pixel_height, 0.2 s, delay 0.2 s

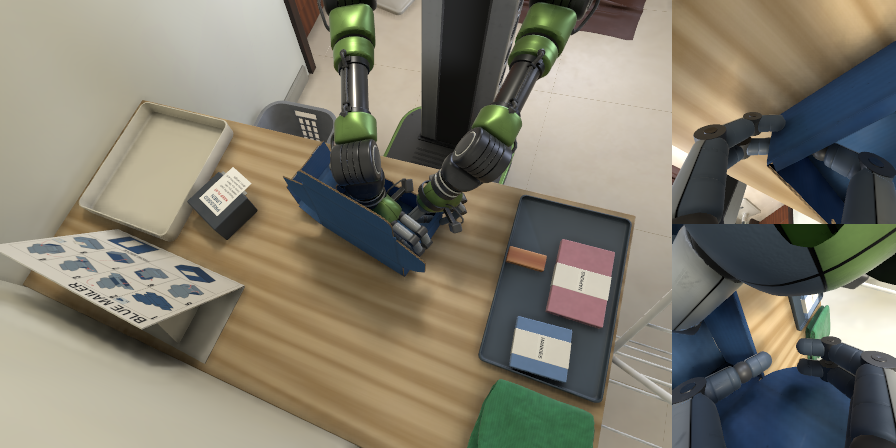R 17 782 267, 57 57 -59, 44 -82 -37, 24, tips 0 -21 129, 12 20 131, -12 20 130. L 66 853 364, 0 100 -1, -97 0 -23, 10, tips 0 16 126, 12 -8 132, -12 -16 126. Base. Camera 884, -17 90 39, 98 19 0

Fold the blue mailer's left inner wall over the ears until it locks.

R419253082500493500501t500499500i500500500m500500500 L436219025501500501490t500484490i500524484m500503499 B500500500
